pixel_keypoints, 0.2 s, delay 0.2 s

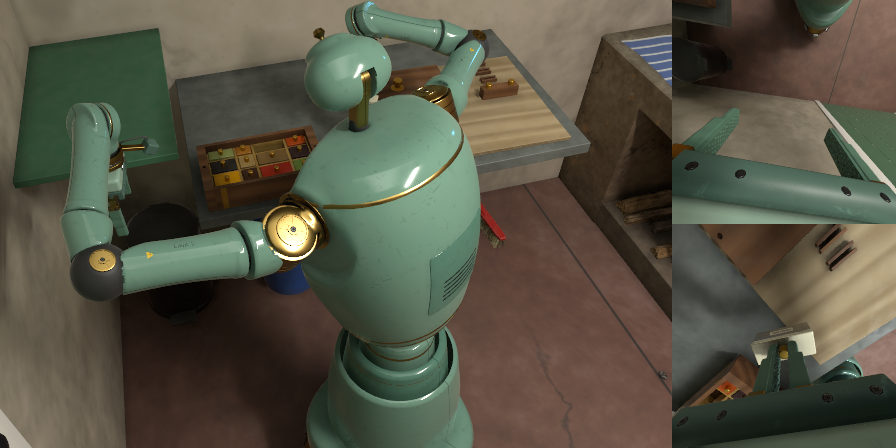R 71 -344 1680, 2 70 72, 97 15 -17, 12. L -427 -31 1283, 2 70 72, 18 70 -69, 110. Base. Camera 1124, -2 -69 -72

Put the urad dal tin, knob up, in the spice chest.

R487257484485317483493317486 L272408500287510500290444500 B500500500
